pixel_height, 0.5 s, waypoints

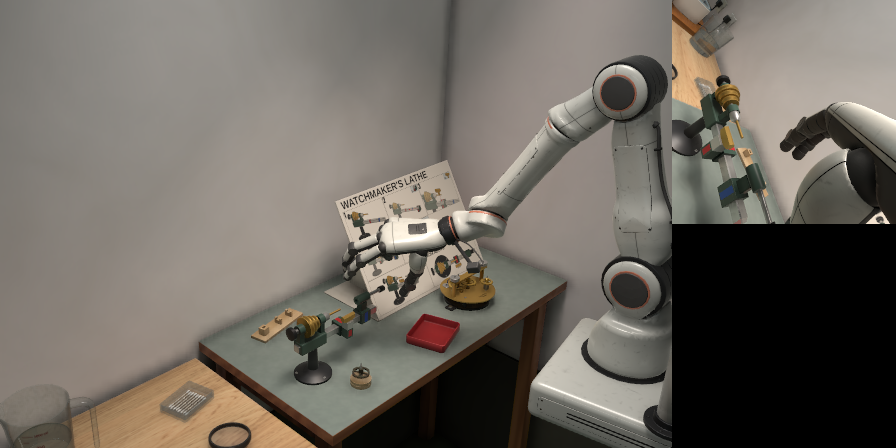R 96 808 1450, -42 87 27, -91 -41 -9, 122, tips 22 -5 176, 33 137 178, 9 138 178, -14 57 94, -30 55 84. Camera 978, 0 42 91, 100 0 0

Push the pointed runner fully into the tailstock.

R377279172522442478501i500501500m500499500r500500500l500500500
